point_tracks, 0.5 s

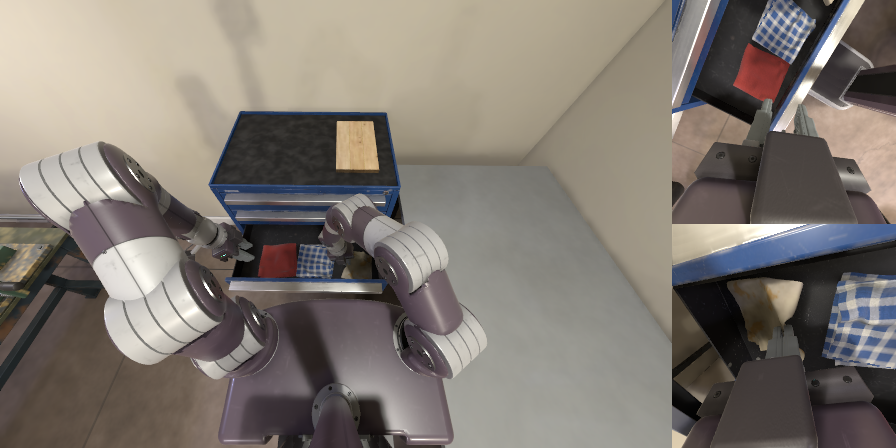R 47 156 937, 30 52 80, -95 16 25, 3. L -282 89 714, 32 40 86, 33 80 -50, 34. Base. Head 0 57. Camera 1561, 0 -54 -84
0: (338.0, 248.0, 0.841)
1: (349.0, 260.1, 0.934)
2: (343.7, 260.7, 0.940)
10: (217.5, 237.9, 0.611)
11: (247.7, 258.4, 0.701)
12: (245.4, 243.7, 0.728)
base: (0.000, 0.000, 0.000)
head: (0.000, 1.000)

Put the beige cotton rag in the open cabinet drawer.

0: (324.6, 252.4, 0.874)
1: (339.8, 262.9, 0.961)
2: (335.6, 263.7, 0.968)
10: (217.5, 237.9, 0.612)
11: (247.7, 258.4, 0.701)
12: (245.5, 243.7, 0.728)
